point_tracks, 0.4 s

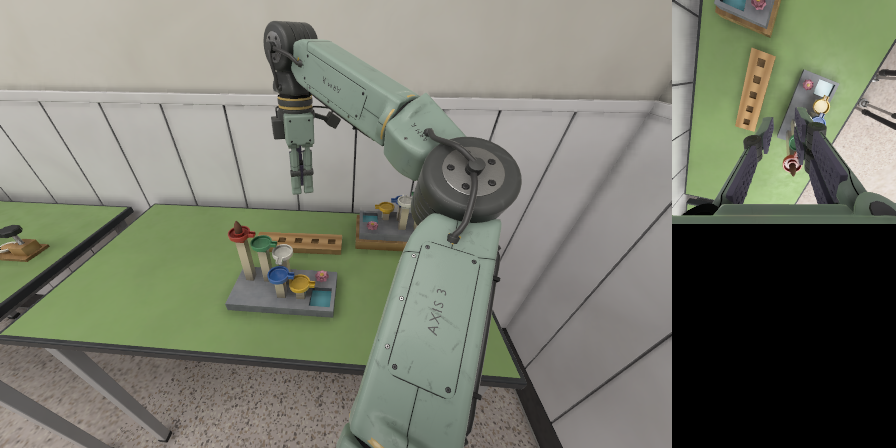R -77 -93 579, -1 82 58, 26 56 -79, 27. Base. Camera 531, 0 -81 -59
0: (296.0, 124.2, 0.510)
1: (298.4, 176.1, 0.597)
2: (301.7, 185.4, 0.561)
base: (0.000, 0.000, 0.000)

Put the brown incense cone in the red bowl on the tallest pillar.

done
